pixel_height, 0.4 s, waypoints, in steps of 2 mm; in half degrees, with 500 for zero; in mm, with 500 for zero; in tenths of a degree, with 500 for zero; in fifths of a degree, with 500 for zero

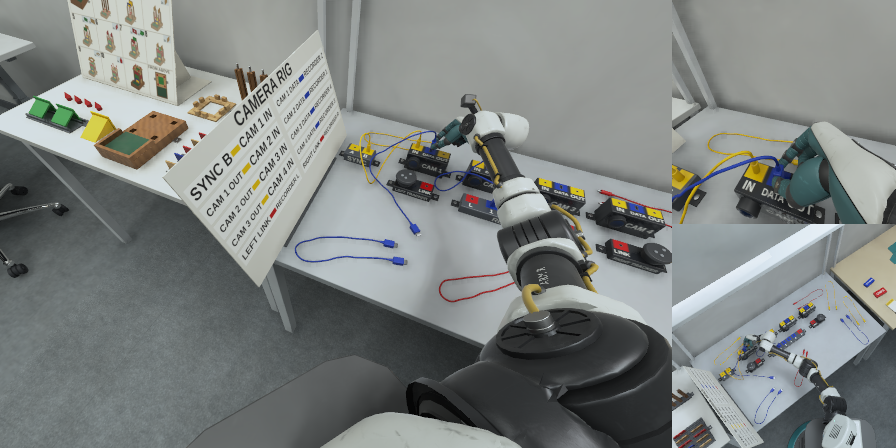R 303 530 700, -55 80 23, 37 -1 93, 4, tips 14 33 124, 16 59 125, 7 45 62, -10 43 55, -22 42 50. Base. Head -29 50. Camera 1403, 2 80 60, 100 -3 0

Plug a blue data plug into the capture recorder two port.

R434144433500500500496t502512496i502487496m500500500r500500500l500500500 B500500500
